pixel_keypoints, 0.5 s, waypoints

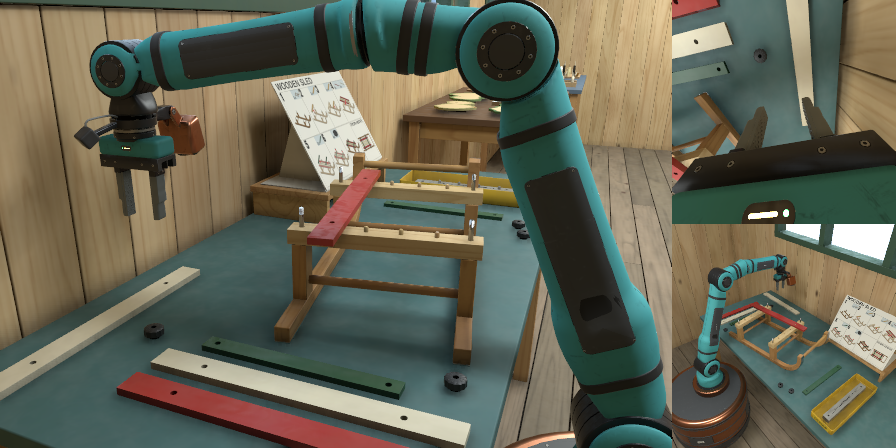R -314 -23 952, 0 95 33, -93 -11 34, 49. Camera 482, 0 -95 -33

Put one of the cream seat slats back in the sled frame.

R259482508284589506252579508
